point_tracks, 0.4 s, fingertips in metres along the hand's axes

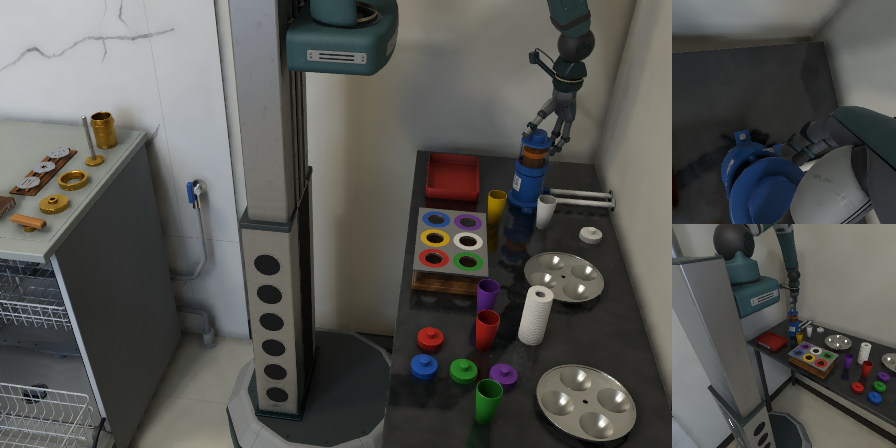R 477 -196 1542, -54 81 25, 71 28 64, 87, tips 16 -5 125, 21 98 125, 4 98 126. Camera 1766, 0 -81 -58
0: (570.4, 95.7, 1.512)
1: (526.3, 130.9, 1.507)
2: (549.9, 147.4, 1.576)
3 thumb: (0.016, -0.005, 0.125)
4 index: (0.021, 0.098, 0.125)
5 middle: (0.004, 0.098, 0.126)

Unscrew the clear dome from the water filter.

0: (580.3, 110.0, 1.453)
1: (523.5, 124.6, 1.533)
2: (555.3, 157.3, 1.539)
